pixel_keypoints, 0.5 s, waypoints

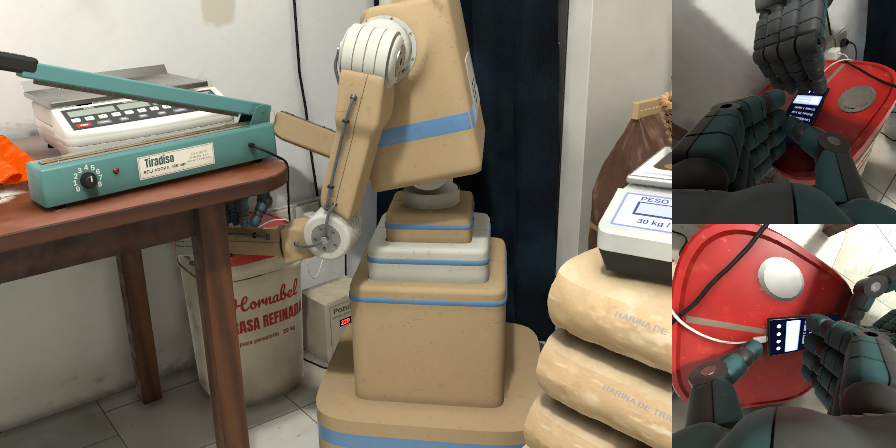R -245 -19 1995, -18 98 3, -57 -8 -82, 60, tips 0 -46 180, 43 40 183, 14 40 183, -14 40 183, -43 40 183. L -309 22 1883, 0 -4 100, 94 35 2, 0, tips 0 10 180, 43 -8 183, 14 -8 183, -14 -8 183, -43 -8 183. Camera 1120, -5 -94 -33

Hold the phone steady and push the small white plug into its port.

R416423500415491496401488503t500508501i500500500m500500500r500500500l500500500 L369515500381513500373509500t500499499i500501500m500502499r500502499l500501500
